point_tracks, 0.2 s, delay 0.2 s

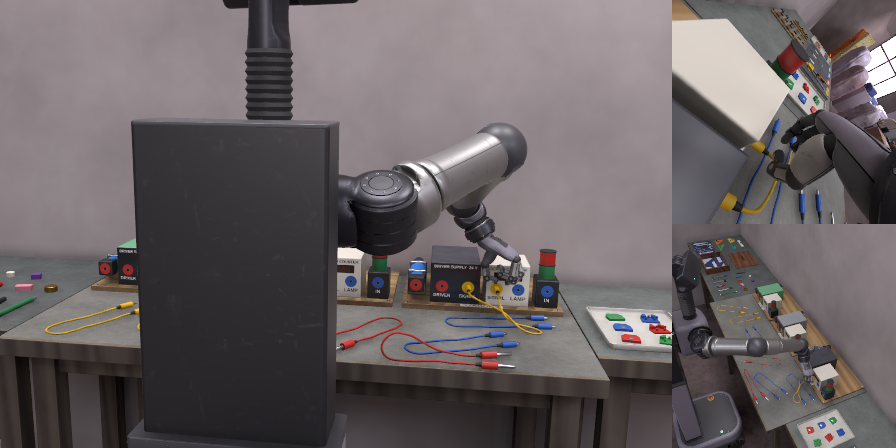R 348 130 1460, -5 97 22, 97 10 -24, 5, tips 14 27 90, 15 52 91, 6 37 60, -9 34 54. Base. Camera 469, 1 -98 -19
0: (505.7, 229.6, 1.433)
1: (493.7, 284.1, 1.463)
2: (505.9, 285.6, 1.457)
3: (0.014, 0.027, 0.090)
4: (0.015, 0.052, 0.091)
5: (0.006, 0.037, 0.060)
6: (-0.009, 0.034, 0.054)
base: (0.000, 0.000, 0.000)

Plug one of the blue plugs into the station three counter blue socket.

0: (537.6, 229.8, 1.383)
1: (518.4, 278.0, 1.445)
2: (527.1, 284.7, 1.423)
3: (0.014, 0.025, 0.090)
4: (0.015, 0.053, 0.092)
5: (0.006, 0.036, 0.062)
6: (-0.009, 0.034, 0.055)
